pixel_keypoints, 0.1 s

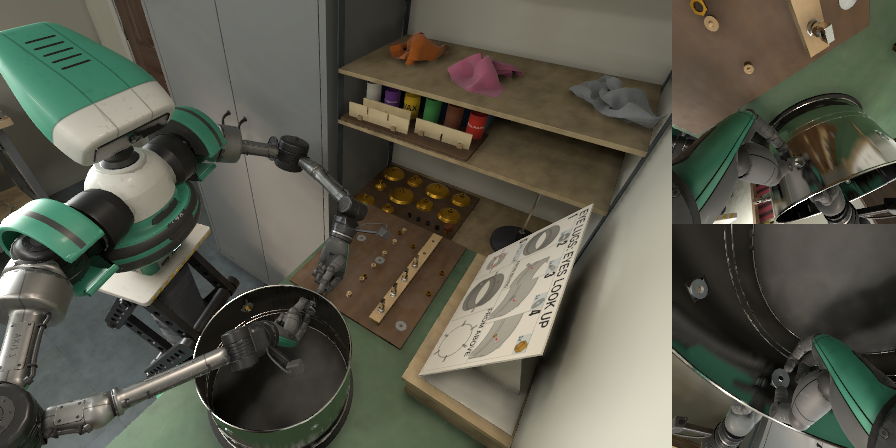R -62 192 846, 50 -58 65, 0 74 67, 11, tips 17 27 106, 18 64 107, 6 44 68, -10 42 60, -22 40 54. L -36 161 883, -48 63 -62, -1 -71 -71, 0, tips 16 -39 124, 16 -53 125, 7 -46 62, -10 -43 56, -22 -41 51. Base. Camera 833, 0 -73 -68

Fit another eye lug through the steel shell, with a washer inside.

R441683506472617508473626503t500501499i500497500m500500500r500500500l501500499 L507548500484594497484603503t501488496i502512496m500500500r500501501l500500500 B500500500
